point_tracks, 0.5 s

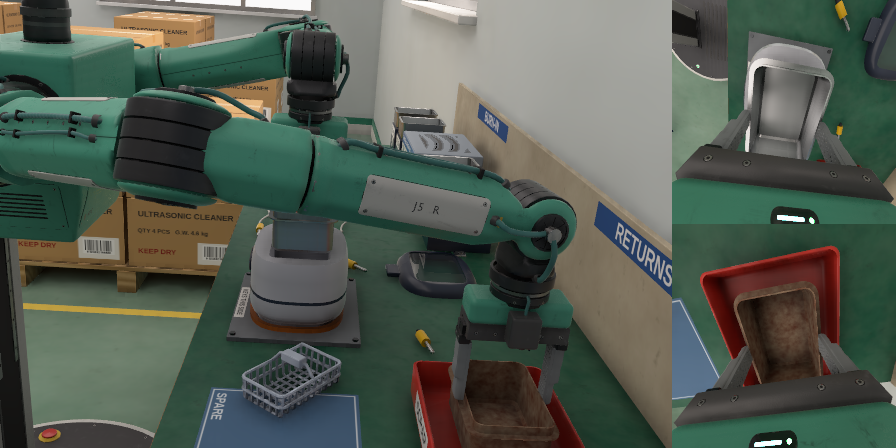R 191 190 807, -7 94 34, 100 6 3, 89. L -47 -43 1068, -7 94 33, 100 6 3, 89. Base. Camera 504, 7 -94 -33
0: (517.5, 293.8, 0.766)
1: (454.2, 385.3, 0.805)
2: (547.6, 390.3, 0.809)
10: (309.1, 117.0, 1.028)
11: (340.0, 197.2, 1.070)
12: (268.8, 192.6, 1.067)
base: (0.000, 0.000, 0.000)

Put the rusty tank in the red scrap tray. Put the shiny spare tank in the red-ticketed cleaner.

0: (518.0, 294.6, 0.765)
1: (447.5, 385.4, 0.805)
2: (554.7, 391.4, 0.809)
10: (309.0, 116.8, 1.028)
11: (335.1, 196.7, 1.070)
12: (273.6, 192.7, 1.067)
